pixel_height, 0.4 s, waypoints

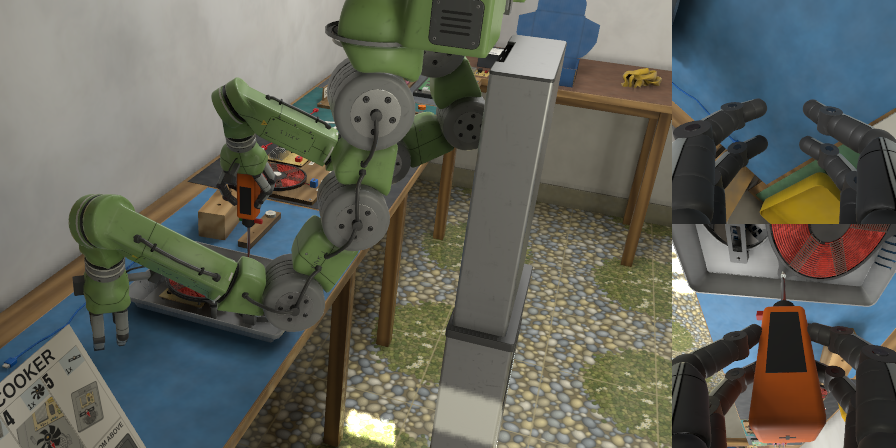R -148 703 1471, 7 94 34, -98 -1 22, 34, tips 19 -24 145, 18 26 146, -18 26 146, -18 -25 145. L -342 765 1051, -12 96 26, 33 29 -90, 30, tips 19 23 147, 18 -23 147, -18 -23 146, -18 23 147. Base. Camera 925, 3 46 89, 100 -6 0

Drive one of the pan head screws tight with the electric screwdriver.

R248198215500500501485t500538478i500445461m500446462r500552464 L107329160500500500499t500499500i500500500m500500500r500499500 B500500500
